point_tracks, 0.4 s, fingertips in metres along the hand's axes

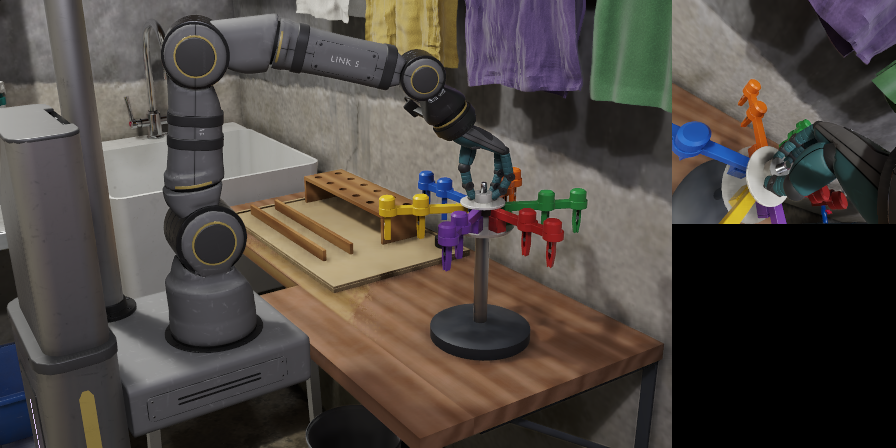R 227 -50 1228, 4 94 35, 98 -9 15, 19, tips 13 21 105, 18 52 106, 4 53 105. Base. Camera 632, -3 -94 -34
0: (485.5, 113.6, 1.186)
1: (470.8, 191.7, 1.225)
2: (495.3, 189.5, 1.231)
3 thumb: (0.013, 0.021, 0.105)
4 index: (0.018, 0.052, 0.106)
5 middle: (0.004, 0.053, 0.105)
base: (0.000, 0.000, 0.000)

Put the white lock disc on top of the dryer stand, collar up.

0: (485.3, 113.6, 1.186)
1: (467.4, 192.0, 1.225)
2: (498.1, 189.2, 1.232)
3 thumb: (0.013, 0.015, 0.105)
4 index: (0.018, 0.059, 0.106)
5 middle: (0.003, 0.059, 0.105)
